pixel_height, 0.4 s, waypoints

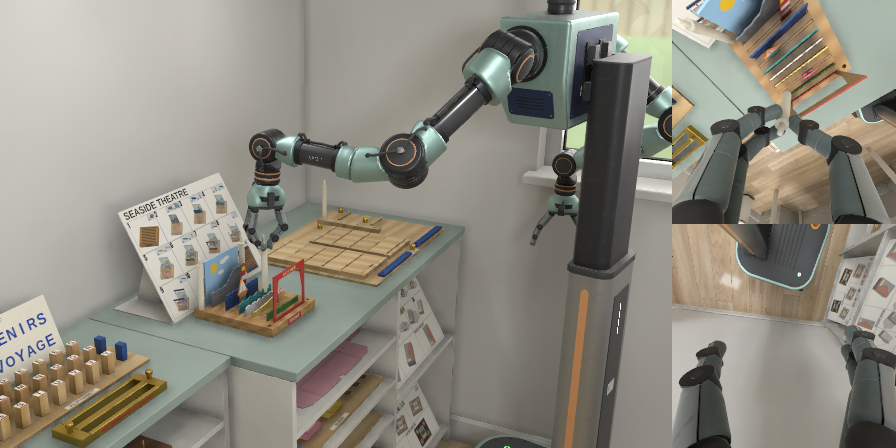R 649 812 2236, 0 100 0, -96 0 29, 126, tips 0 -75 146, 12 74 147, -12 74 147. L -165 667 1823, -6 100 -1, 93 6 36, 3, tips 0 12 144, 12 -10 146, -12 -5 146. Base. Camera 882, 0 32 95, 100 0 0

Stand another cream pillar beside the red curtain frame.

R559241070t500500500i500500500m500500500 L262261184497531503497t500491496i500509496m500504498 B500500500
